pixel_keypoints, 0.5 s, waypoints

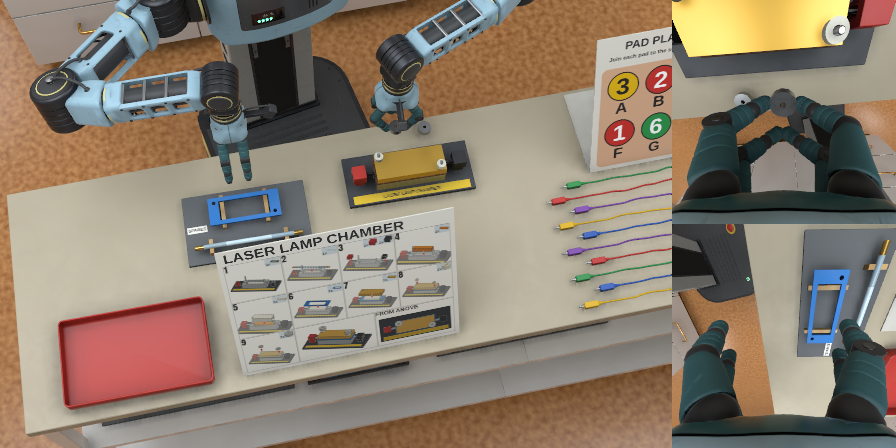R -197 -151 1898, 2 39 92, 16 91 -39, 112, tips 19 -66 131, 19 66 131, -19 66 131, -19 -66 131. L 118 -214 1978, 1 39 92, -100 8 -2, 21, tips 18 18 131, 19 -20 131, -19 -7 127, -19 4 127. Base. Camera 2625, -1 -39 -92

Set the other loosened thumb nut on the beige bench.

R391337500t500500500i500500500m500500500r500500500 L559308521554345523559360518t500483493i500525489m500512495r500488493 B500500500
